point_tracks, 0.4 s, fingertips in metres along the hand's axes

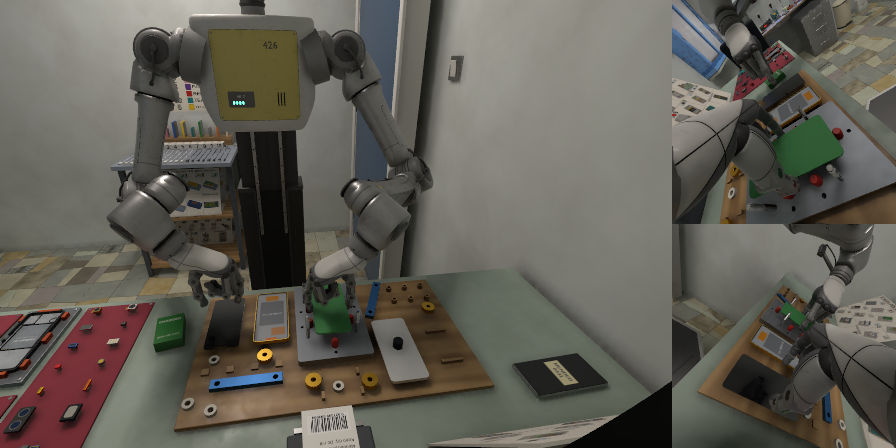R -249 161 713, 1 89 45, 100 -5 7, 33, tips 13 16 134, 16 85 136, 6 47 80, -11 43 71. L -15 175 729, -2 89 45, 98 -8 20, 46, tips 12 -8 134, 17 -92 136, 7 -48 68, -11 -46 60. Base. Camera 544, 1 -89 -45
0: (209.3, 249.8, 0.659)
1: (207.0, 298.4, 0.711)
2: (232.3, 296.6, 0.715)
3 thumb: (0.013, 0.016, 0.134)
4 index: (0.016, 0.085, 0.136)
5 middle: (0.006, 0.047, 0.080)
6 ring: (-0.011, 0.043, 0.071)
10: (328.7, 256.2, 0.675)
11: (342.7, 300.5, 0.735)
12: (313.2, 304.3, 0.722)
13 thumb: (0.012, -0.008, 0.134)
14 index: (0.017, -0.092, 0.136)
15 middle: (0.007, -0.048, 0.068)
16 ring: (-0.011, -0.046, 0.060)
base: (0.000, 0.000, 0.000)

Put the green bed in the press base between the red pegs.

0: (209.3, 249.8, 0.659)
1: (207.0, 298.3, 0.711)
2: (232.2, 296.6, 0.715)
4 index: (0.016, 0.085, 0.135)
10: (328.4, 257.4, 0.678)
11: (339.0, 302.1, 0.736)
12: (316.4, 305.0, 0.726)
13 thumb: (0.013, -0.025, 0.133)
14 index: (0.017, -0.077, 0.135)
15 middle: (0.007, -0.047, 0.068)
